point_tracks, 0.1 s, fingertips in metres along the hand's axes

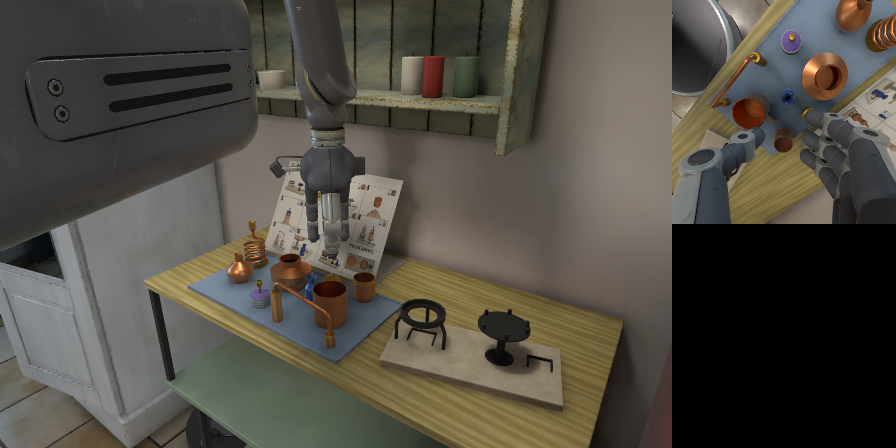R -11 26 838, 2 93 37, -9 -36 93, 49, tips 0 -38 175, 30 35 178, 0 35 178, -30 35 178. Base. Camera 484, -2 -93 -38
0: (327.7, 174.9, 0.794)
1: (330.6, 244.4, 0.806)
2: (327.8, 229.9, 0.870)
3 thumb: (0.000, -0.038, 0.175)
4 index: (0.030, 0.035, 0.178)
5 middle: (0.000, 0.035, 0.178)
6 ring: (-0.030, 0.035, 0.178)
base: (0.000, 0.000, 0.000)

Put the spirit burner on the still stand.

0: (328.6, 190.6, 0.843)
1: (330.3, 255.9, 0.857)
2: (330.6, 240.5, 0.922)
4 index: (0.030, 0.036, 0.178)
5 middle: (0.000, 0.036, 0.178)
6 ring: (-0.030, 0.036, 0.178)
